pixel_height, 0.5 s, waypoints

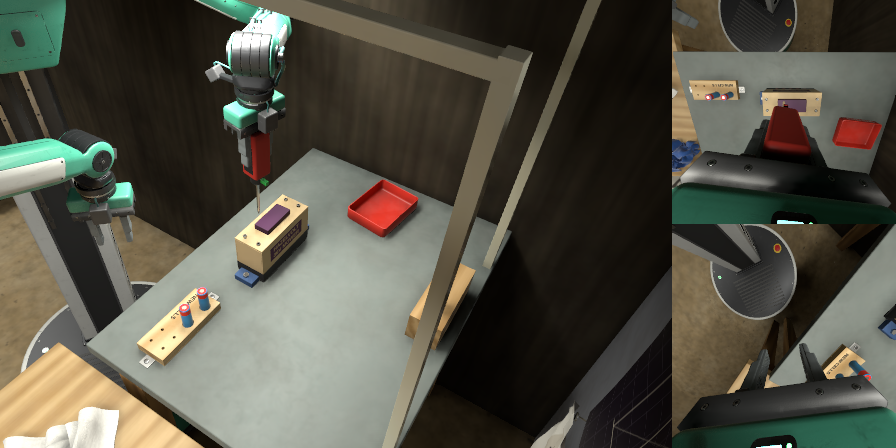R -409 766 723, 0 100 0, 97 0 23, 45. L -121 605 808, -3 100 1, 67 1 75, 42. Camera 903, 4 70 72, 100 -6 0

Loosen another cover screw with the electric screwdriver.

R113236136 L283134290500500499490
